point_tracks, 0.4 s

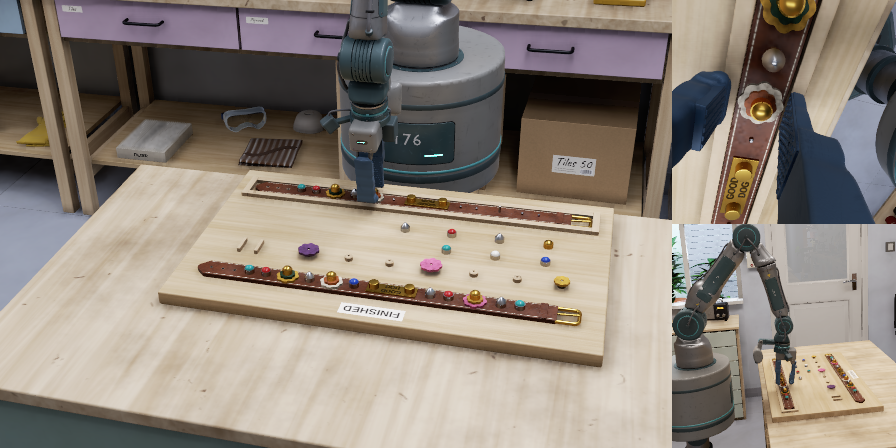R 68 -75 1737, 7 78 62, 27 -61 74, 39. Camera 888, -3 -86 -51
0: (369.7, 124.6, 1.662)
1: (369.0, 190.9, 1.714)
2: (376.9, 171.8, 1.759)

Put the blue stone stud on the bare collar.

0: (375.2, 114.1, 1.641)
1: (374.3, 181.6, 1.693)
2: (382.1, 162.5, 1.737)
